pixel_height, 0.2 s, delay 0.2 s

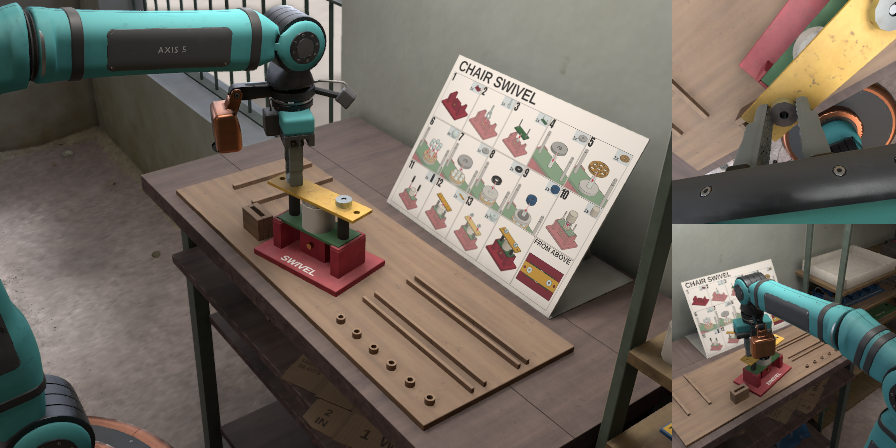R -65 605 1155, 0 100 0, 23 0 -97, 24. Camera 757, 0 52 86, 100 0 0

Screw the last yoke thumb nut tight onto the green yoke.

R293173152500558500492
